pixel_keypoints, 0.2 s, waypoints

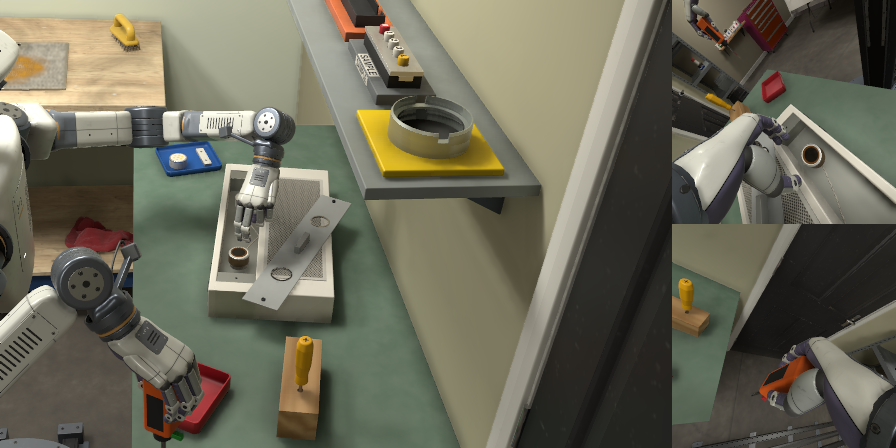R -236 241 1154, -11 81 57, 97 22 -14, 35, tips 19 22 124, 21 73 126, 4 72 125, -13 70 121, -28 68 109. L -185 6 1780, -9 82 57, 23 -54 81, 56, tips 15 -11 124, 24 -82 126, 7 -83 126, -10 -40 66, -21 -40 59. Base. Camera 1179, 10 -81 -57

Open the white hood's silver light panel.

R330660500317750499344760500t499534488i500480495m501489497r501495499l500500500 L408434500416490500397519499t500500500i500500500m500500500r500500500l500500500 B500500500
